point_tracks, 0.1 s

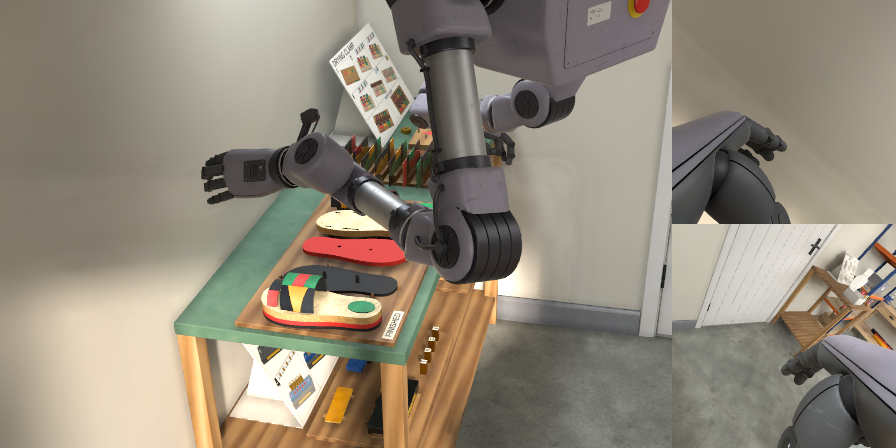R 334 -142 1992, 6 88 46, 97 -17 19, 96, tips 15 -12 123, 26 105 124, 5 106 125, -11 40 66, -27 38 60. L -155 -90 1478, -15 9 98, 99 2 15, 96, tips 15 12 123, 26 -105 124, 5 -106 125, -16 -106 122, -40 -102 103. Base. Camera 1010, -6 -89 -46
0: (482.2, 111.1, 1.937)
1: (457.5, 164.7, 1.981)
2: (505.1, 156.9, 2.003)
3: (0.015, -0.012, 0.123)
4: (0.026, 0.105, 0.124)
5: (0.005, 0.106, 0.125)
6: (-0.011, 0.040, 0.066)
7: (-0.027, 0.038, 0.060)
10: (247.1, 157.8, 1.360)
11: (277.9, 170.4, 1.487)
12: (209.1, 168.8, 1.470)
13: (0.015, 0.012, 0.123)
14: (0.026, -0.105, 0.124)
15: (0.005, -0.106, 0.125)
16: (-0.016, -0.106, 0.122)
17: (-0.040, -0.102, 0.103)
base: (0.000, 0.000, 0.000)

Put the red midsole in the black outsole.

0: (482.4, 111.2, 1.936)
1: (457.4, 164.7, 1.981)
2: (505.0, 157.0, 2.003)
10: (247.3, 157.9, 1.361)
11: (277.8, 170.5, 1.487)
12: (209.0, 168.9, 1.470)
base: (-0.009, -0.036, 0.130)
